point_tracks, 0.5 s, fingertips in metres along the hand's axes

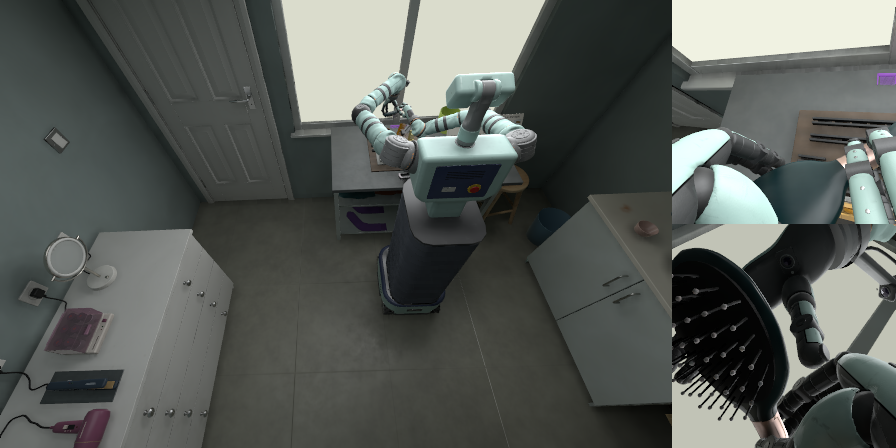R 360 -639 1576, -30 -39 87, -20 -87 -45, 9, tips 13 28 104, 17 49 106, 3 50 105. L 315 -609 1546, 44 65 62, 67 22 -71, 81, tips 13 9 104, 17 -88 105, 3 -88 106. Base. Camera 1996, -4 -57 -82
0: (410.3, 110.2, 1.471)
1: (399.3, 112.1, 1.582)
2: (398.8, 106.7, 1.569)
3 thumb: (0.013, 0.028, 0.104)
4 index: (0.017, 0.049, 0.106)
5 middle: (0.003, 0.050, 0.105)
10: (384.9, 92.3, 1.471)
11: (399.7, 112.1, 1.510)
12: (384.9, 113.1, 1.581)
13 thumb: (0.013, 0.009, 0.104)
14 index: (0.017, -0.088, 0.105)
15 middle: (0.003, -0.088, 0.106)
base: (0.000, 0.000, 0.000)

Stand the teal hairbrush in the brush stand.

0: (410.3, 110.1, 1.471)
1: (399.2, 111.2, 1.580)
2: (398.8, 107.5, 1.571)
3 thumb: (0.015, 0.047, 0.097)
4 index: (0.017, 0.036, 0.101)
5 middle: (0.003, 0.044, 0.103)
10: (384.0, 90.8, 1.467)
11: (398.8, 110.7, 1.506)
12: (384.0, 111.8, 1.577)
13 thumb: (0.013, 0.009, 0.103)
14 index: (0.018, -0.089, 0.104)
15 middle: (0.003, -0.088, 0.105)
